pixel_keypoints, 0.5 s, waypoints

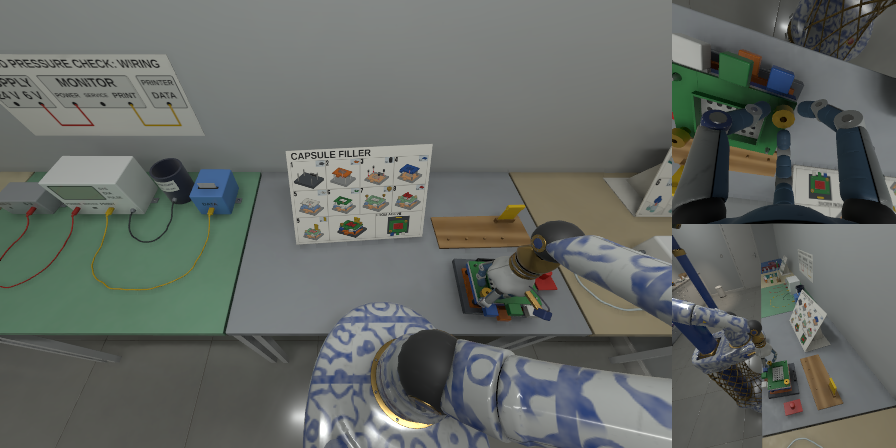R 386 173 664, 0 57 82, -97 -20 14, 37, tips 0 -26 147, 23 13 146, -23 13 147. Base. Head 0 55. Camera 752, 0 -57 -82

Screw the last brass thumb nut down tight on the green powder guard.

R676571504653586531646616474t500499500i500500500m500500500 B500500500
